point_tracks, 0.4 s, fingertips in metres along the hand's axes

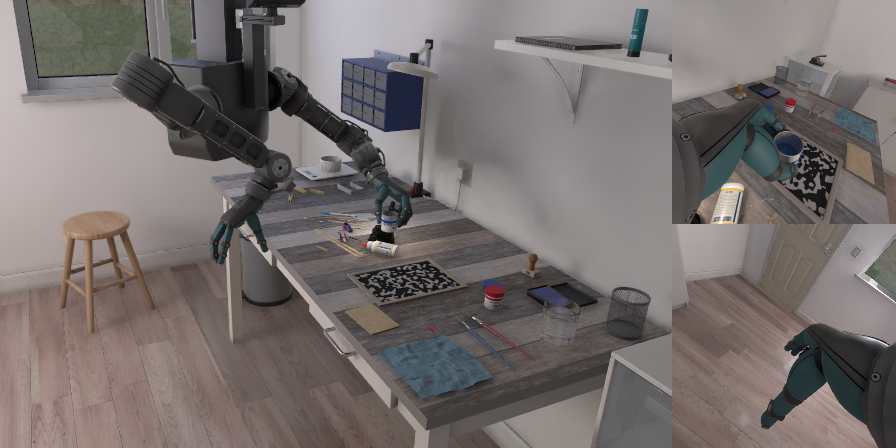R -222 69 1475, 4 95 29, -82 20 -54, 96, tips 15 -12 123, 21 106 124, 4 106 125, -13 107 122. L 149 -10 1707, -19 91 -36, -97 -12 22, 37, tips 15 -20 124, 24 -71 125, 7 -73 126, -10 -43 56. Base. Camera 772, 2 -93 -37
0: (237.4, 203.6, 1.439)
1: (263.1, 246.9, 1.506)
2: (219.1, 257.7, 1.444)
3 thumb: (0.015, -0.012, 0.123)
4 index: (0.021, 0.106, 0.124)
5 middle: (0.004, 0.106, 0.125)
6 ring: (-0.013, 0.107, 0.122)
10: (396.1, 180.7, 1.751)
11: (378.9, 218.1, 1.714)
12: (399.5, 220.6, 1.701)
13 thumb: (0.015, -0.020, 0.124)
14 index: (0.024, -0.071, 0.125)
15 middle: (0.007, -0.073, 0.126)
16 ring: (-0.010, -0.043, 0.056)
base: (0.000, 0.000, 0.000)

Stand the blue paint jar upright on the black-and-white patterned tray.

10: (397.3, 183.0, 1.743)
11: (383.4, 221.1, 1.704)
12: (398.7, 222.8, 1.695)
13 thumb: (0.016, -0.034, 0.121)
14 index: (0.023, -0.064, 0.124)
15 middle: (0.006, -0.064, 0.124)
